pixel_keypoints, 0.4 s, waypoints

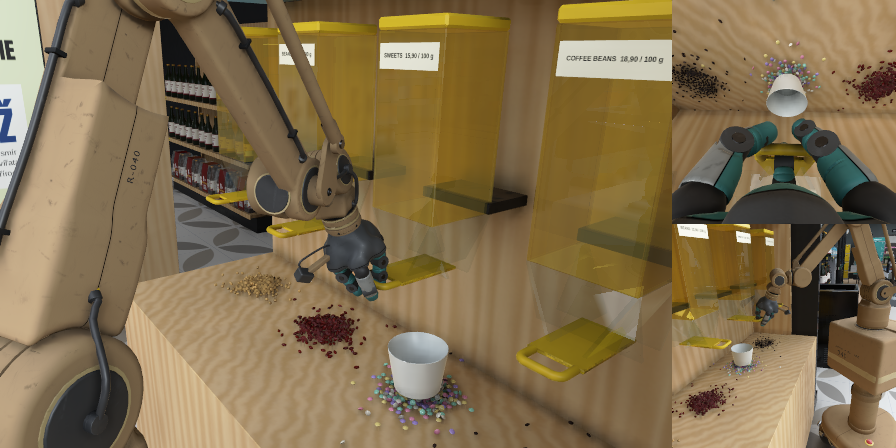R 54 101 905, 34 81 47, -13 -46 88, 20, tips 0 -19 120, 18 11 124, -18 11 124. Camera 1361, 1 -95 -30

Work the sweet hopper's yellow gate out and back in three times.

R507501500532593510529583491t500509500i494496498m503498499
